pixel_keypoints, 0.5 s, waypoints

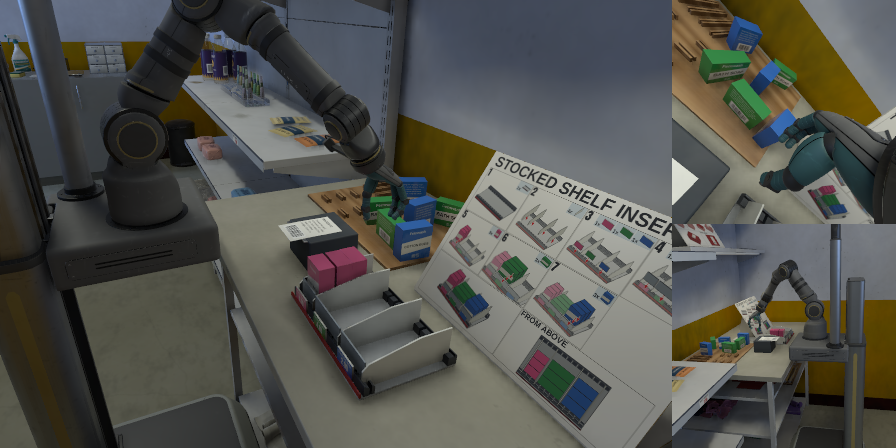R 88 -21 885, -11 91 39, 90 -8 43, 46, tips 12 10 105, 17 68 105, 3 69 105. Base. Camera 495, 3 -90 -44

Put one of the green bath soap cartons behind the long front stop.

R561390616542471619571464612t500500499i501501500m500500500 B500500500
